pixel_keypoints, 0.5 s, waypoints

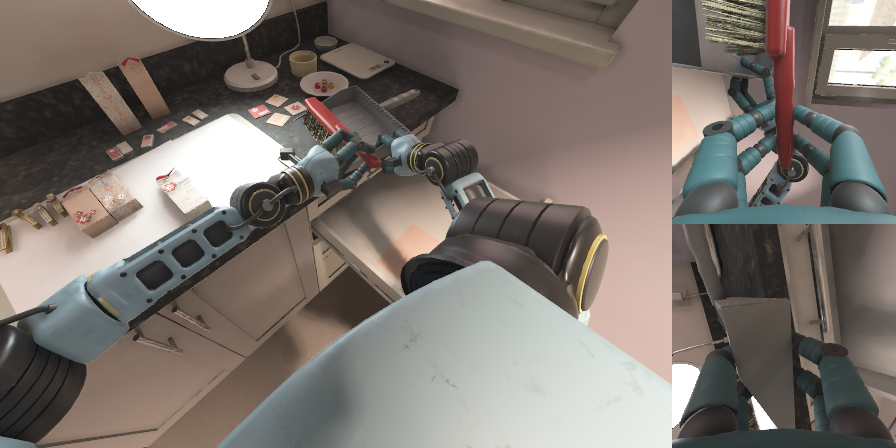R 121 -180 645, -35 -33 88, 22 88 42, 0, tips 19 -14 128, 19 3 129, -19 3 129, -19 -12 129. L 46 -134 490, 74 -48 47, 7 -64 -76, 15, tips 18 15 130, 19 -16 130, -19 -15 130, -19 16 130. Camera 1340, 0 -57 -82

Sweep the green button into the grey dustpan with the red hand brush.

R577399499547387502548395497t500504499i500465468m500464467r500540469 L423458442473400478473414456t500477489i500539473m500537475r500462474
